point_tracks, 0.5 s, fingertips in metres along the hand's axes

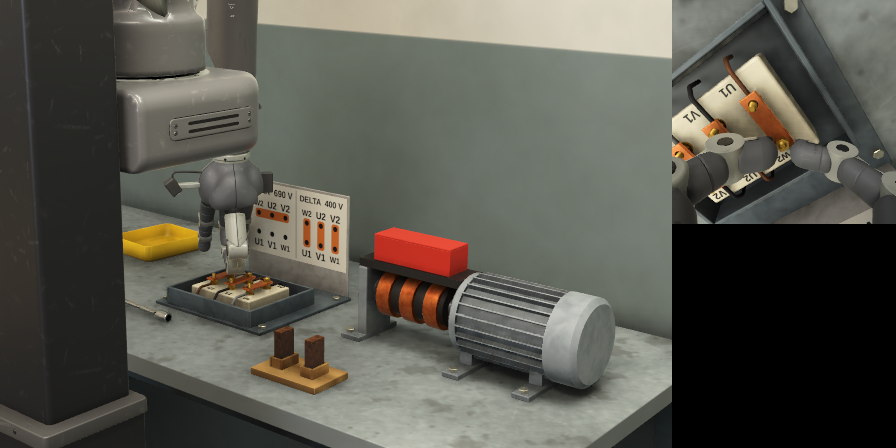R -164 68 1766, -2 96 29, -22 -28 93, 9, tips 0 -17 158, 30 114 166, 0 15 161, -30 115 165. Base. Camera 573, 1 -97 -26
0: (230.0, 192.5, 1.731)
1: (232.0, 268.9, 1.753)
2: (229.5, 263.1, 1.779)
3 thumb: (0.000, -0.017, 0.158)
4 index: (0.030, 0.114, 0.166)
5 middle: (0.000, 0.015, 0.161)
6 ring: (-0.030, 0.115, 0.165)
base: (0.000, 0.000, 0.000)

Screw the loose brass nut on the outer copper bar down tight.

0: (230.7, 192.4, 1.732)
1: (237.9, 267.7, 1.759)
2: (221.6, 264.8, 1.770)
4 index: (0.030, 0.124, 0.158)
6 ring: (-0.030, 0.125, 0.157)
